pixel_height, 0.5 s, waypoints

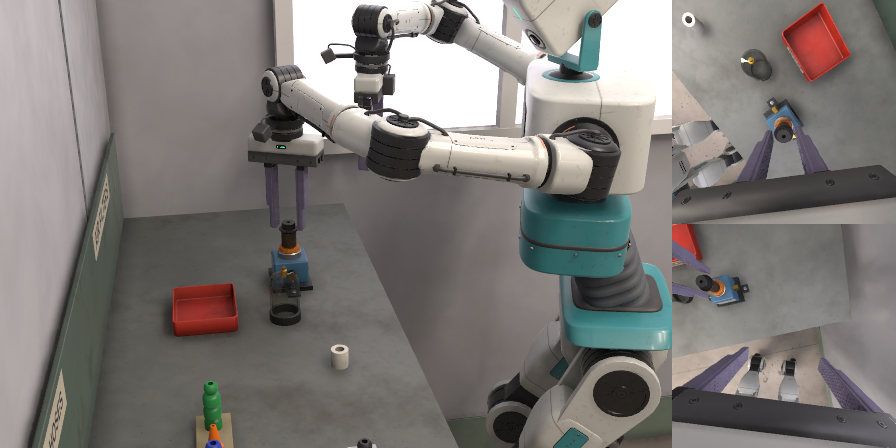R 65 549 1644, 0 100 0, 20 0 98, 128. L -94 624 1473, 0 100 0, -96 0 28, 40. Camera 748, 0 39 92, 100 1 0

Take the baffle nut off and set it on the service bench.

R370152199 L287220125500626500500
